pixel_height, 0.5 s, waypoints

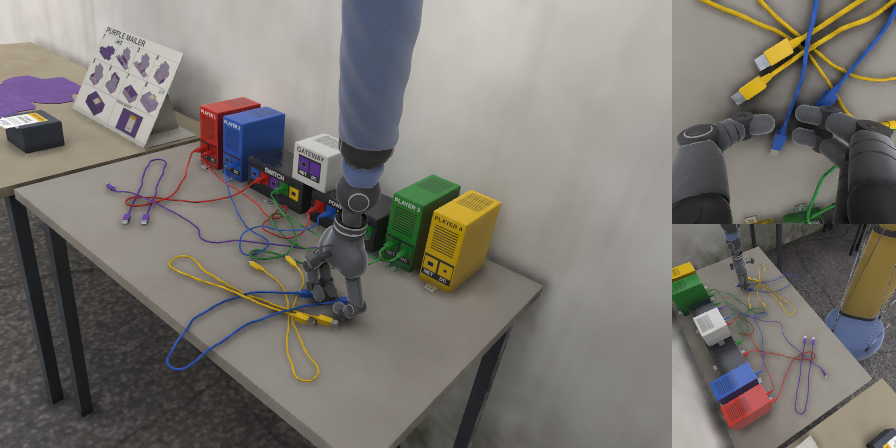R 64 667 851, -7 99 9, -57 -11 81, 22, tips 0 -23 159, 15 22 161, -15 21 160. Base. Camera 673, 5 50 87, 99 -11 0

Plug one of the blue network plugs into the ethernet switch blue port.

R331303005500500500483t500508500i500490499m500490500 B500500500
